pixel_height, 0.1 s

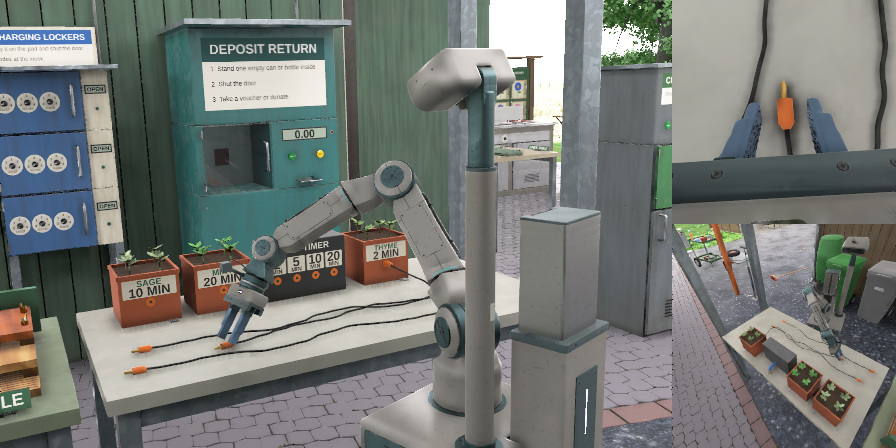R -277 573 1531, -45 82 -36, -62 1 79, 42. Base. Camera 602, -1 20 98, 100 4 0

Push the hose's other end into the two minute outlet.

R227340017500501500500 B500500500
